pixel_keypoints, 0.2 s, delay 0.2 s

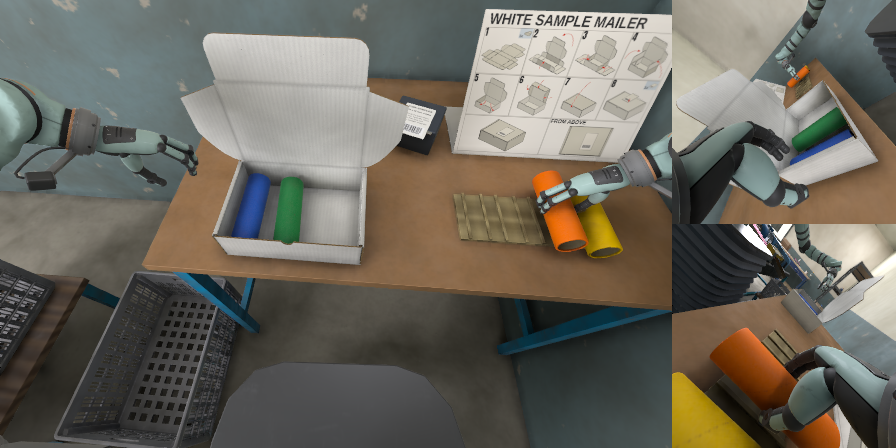R 456 -30 585, -8 52 85, -99 -12 -2, 46, tips 13 9 104, 18 68 105, 4 68 105. L -279 -85 495, 20 45 87, -92 38 1, 44, tips 13 -11 104, 18 -68 105, 3 -68 105. Base. Head 2 50. Camera 1336, 0 -53 -85

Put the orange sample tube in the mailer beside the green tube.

R749396431710465443685460443t501514498i499492499m500495499 L279347498323436499357415498t500500500i500500500m500500500 B500500500
